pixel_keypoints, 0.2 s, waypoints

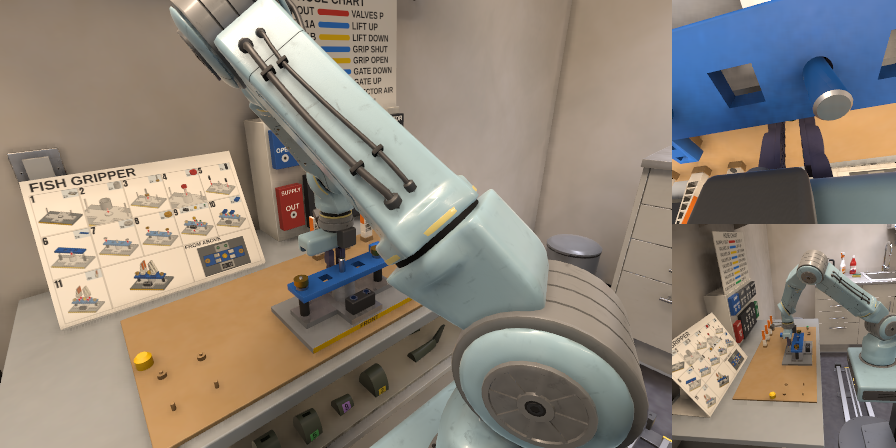R 4 87 717, 4 93 36, -80 25 -54, 13. Base. Camera 410, -6 -93 -37

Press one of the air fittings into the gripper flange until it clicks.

R499480501505560498497566505 B500500500
